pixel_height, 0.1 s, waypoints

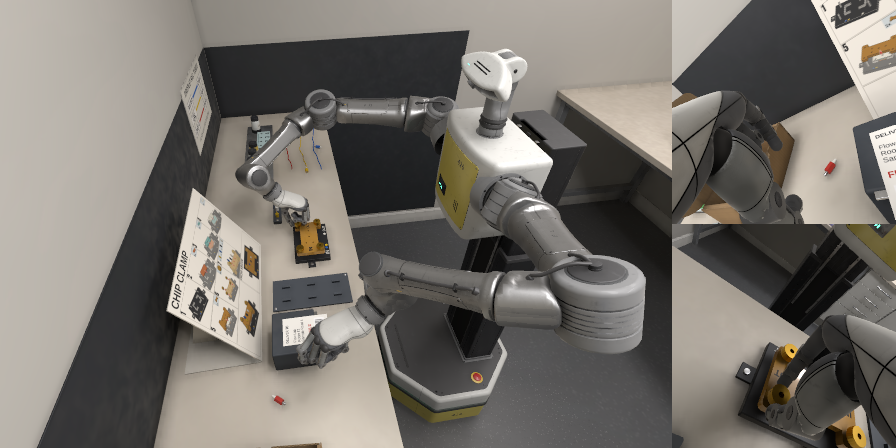R -149 838 930, 0 100 0, 100 0 5, 9, tips 16 32 134, 16 68 135, 7 47 81, -11 44 72. L -51 749 396, -30 94 -16, 83 34 45, 34, tips 14 -16 125, 16 -86 127, 7 -47 80, -11 -43 71. Base. Camera 891, -2 67 74, 100 2 0

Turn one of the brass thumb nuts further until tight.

R297221054500501500491t507547473i511451469m500500496r500500498 L320356143500500500501t500501500i500500500m500500500r500500500 B500500500
